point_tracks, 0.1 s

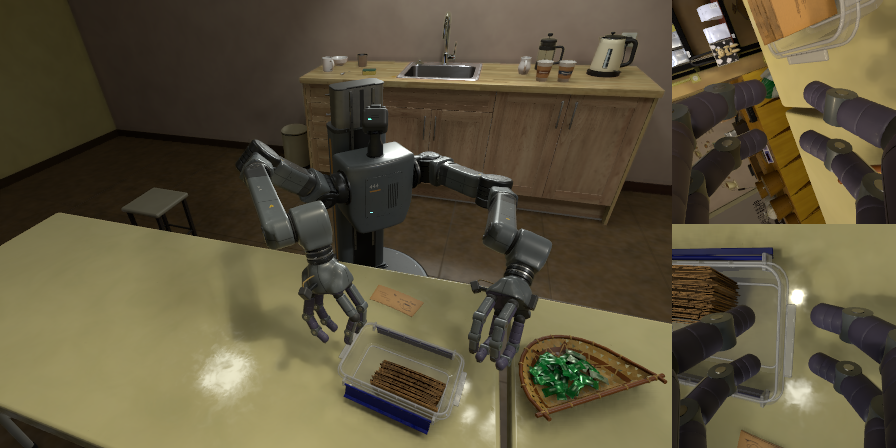R 9 245 871, 23 94 25, -85 8 51, 42, tips 22 -31 176, 22 30 176, -22 30 176, -22 -30 176. L 317 271 793, -50 79 -35, 50 60 63, 28, tips 22 24 176, 22 -23 176, -22 -23 176, -22 23 176. Camera 799, -5 -83 -55
0: (326.4, 282.6, 0.841)
1: (350.8, 330.8, 0.855)
2: (327.6, 329.1, 0.887)
3: (0.022, -0.031, 0.176)
4: (0.022, 0.030, 0.176)
5: (-0.022, 0.030, 0.176)
6: (-0.022, -0.030, 0.176)
10: (506.8, 303.1, 0.836)
11: (490.0, 357.2, 0.808)
12: (484.2, 348.5, 0.779)
13: (0.022, 0.024, 0.176)
14: (0.022, -0.023, 0.176)
15: (-0.022, -0.023, 0.176)
16: (-0.022, 0.023, 0.176)

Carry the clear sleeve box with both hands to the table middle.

0: (327.5, 285.3, 0.843)
1: (351.9, 333.3, 0.857)
2: (328.4, 331.4, 0.889)
10: (506.3, 305.6, 0.838)
11: (489.4, 359.6, 0.811)
12: (483.6, 351.0, 0.781)
14: (0.022, -0.023, 0.175)
15: (-0.022, -0.023, 0.175)
16: (-0.022, 0.023, 0.175)
